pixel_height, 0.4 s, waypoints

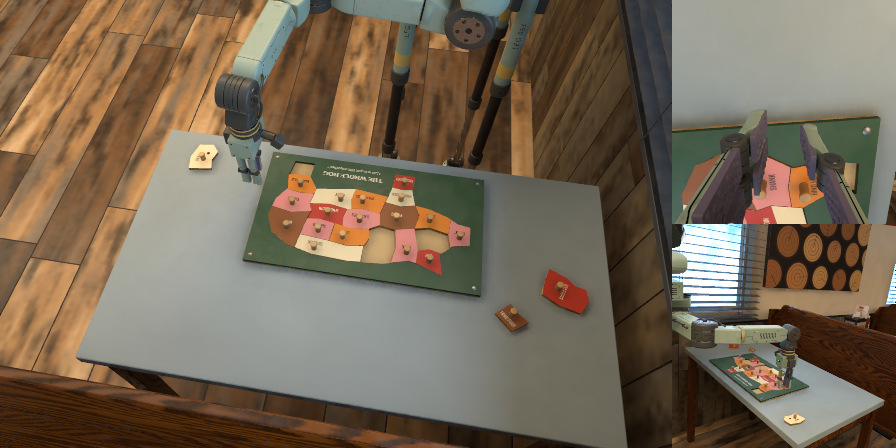R -186 992 739, 0 100 0, 25 0 97, 28. Base. Camera 1069, 0 86 51, 100 0 0

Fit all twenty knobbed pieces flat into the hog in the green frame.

R199145063500503501500 B500500500
